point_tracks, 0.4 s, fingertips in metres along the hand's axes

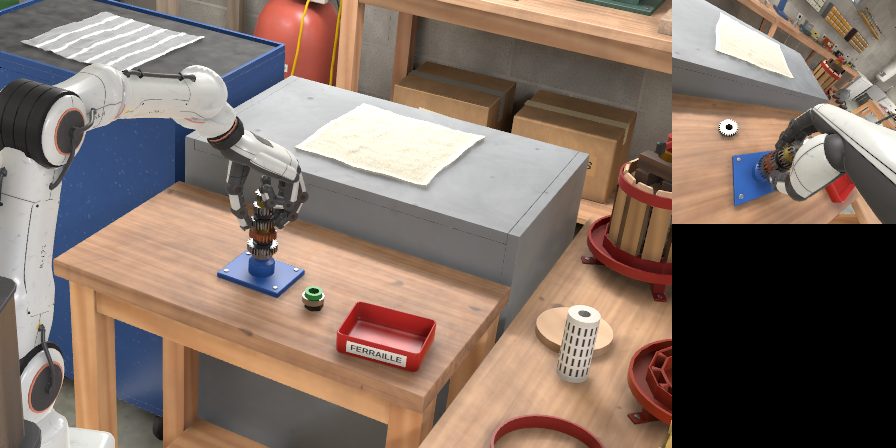R -134 -12 2023, -7 87 48, 91 -14 38, 39, tips 21 36 176, 34 96 178, 9 98 178, -14 57 94, -30 56 84. Camera 1088, 7 -88 -48
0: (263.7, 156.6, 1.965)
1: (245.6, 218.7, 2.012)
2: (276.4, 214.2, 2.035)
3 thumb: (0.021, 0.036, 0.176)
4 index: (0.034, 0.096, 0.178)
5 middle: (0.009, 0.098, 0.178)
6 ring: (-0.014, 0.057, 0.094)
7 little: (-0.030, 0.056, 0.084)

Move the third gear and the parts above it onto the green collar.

0: (263.7, 157.2, 1.965)
1: (250.8, 218.5, 2.016)
2: (271.1, 215.6, 2.031)
3 thumb: (0.025, 0.073, 0.163)
4 index: (0.031, 0.080, 0.172)
5 middle: (0.008, 0.081, 0.171)
6 ring: (-0.014, 0.057, 0.090)
7 little: (-0.029, 0.057, 0.080)
